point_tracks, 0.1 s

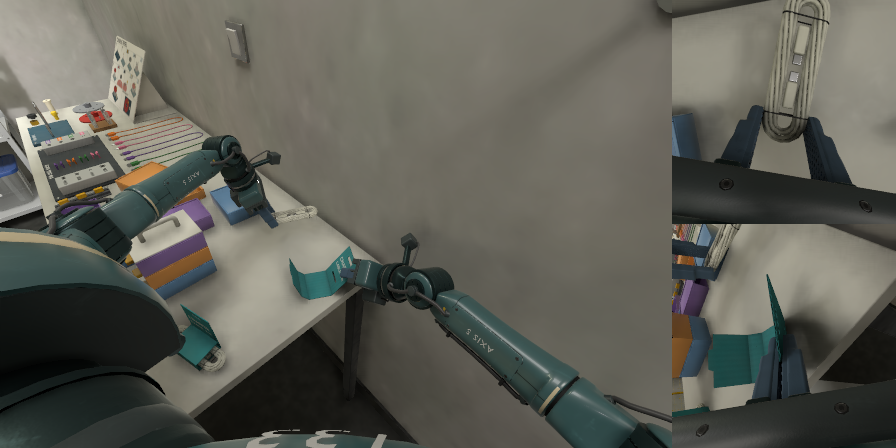R 25 107 662, -59 3 81, 76 35 54, 1. L -164 -18 780, 33 63 71, 30 64 -71, 40. Base. Head 31 41. Camera 565, 0 -75 -66
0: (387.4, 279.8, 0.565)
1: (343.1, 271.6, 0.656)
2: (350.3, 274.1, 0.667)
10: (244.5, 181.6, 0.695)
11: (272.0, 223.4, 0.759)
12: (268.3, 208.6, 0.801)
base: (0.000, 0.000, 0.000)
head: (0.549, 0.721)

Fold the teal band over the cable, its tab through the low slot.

0: (387.2, 280.7, 0.567)
1: (343.5, 272.9, 0.659)
2: (350.5, 275.3, 0.669)
10: (248.7, 180.5, 0.690)
11: (274.2, 224.0, 0.749)
12: (274.5, 210.3, 0.788)
head: (0.548, 0.721)
